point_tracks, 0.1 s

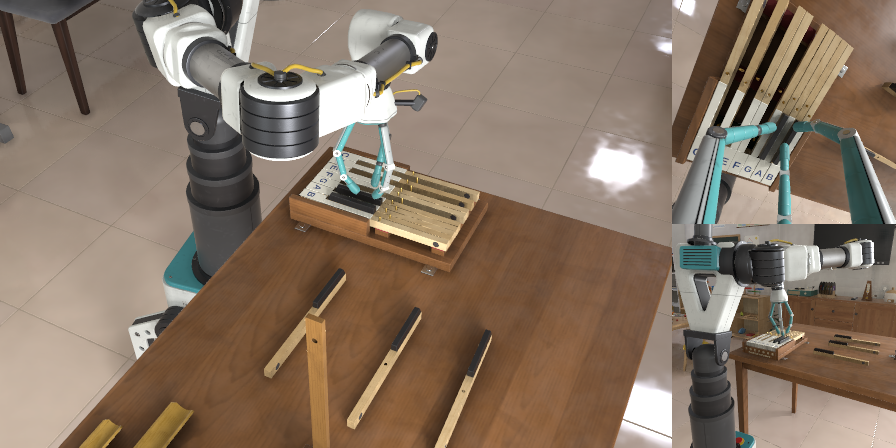R 62 -68 1503, -1 83 56, -49 48 -73, 31, tips 0 -20 199, 19 12 200, -20 12 201. Base. Camera 1764, -2 -75 -66
0: (370.5, 127.4, 1.436)
1: (374.7, 179.6, 1.522)
2: (362.0, 192.1, 1.485)
3: (0.000, -0.020, 0.199)
4: (0.019, 0.012, 0.200)
5: (-0.020, 0.012, 0.201)
base: (0.000, 0.000, 0.000)

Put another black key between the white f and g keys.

0: (368.9, 130.0, 1.407)
1: (374.7, 183.6, 1.491)
2: (358.6, 194.6, 1.460)
3: (0.000, -0.018, 0.199)
4: (0.019, 0.011, 0.200)
5: (-0.019, 0.011, 0.200)
